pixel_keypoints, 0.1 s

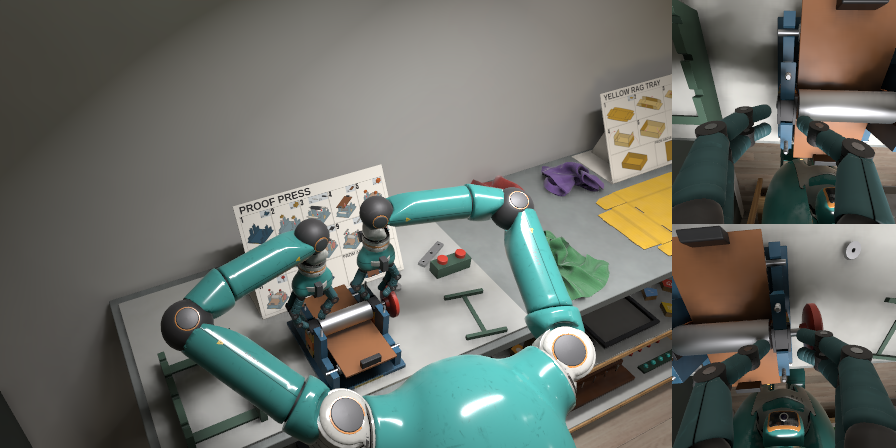R 92 159 1432, 3 78 63, 90 -29 32, 29, tips 0 -24 145, 12 22 146, -12 22 145. L -53 210 1370, -2 79 61, 91 -24 34, 27, tips 0 22 144, 12 -22 146, -12 -22 146. Base. Camera 1177, 0 -78 -63

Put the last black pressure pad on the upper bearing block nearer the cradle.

R545517500533579501555571499t500496500i500503500m500504501 L460563497473619495450625499t500504501i500496500m500497500 B500500500
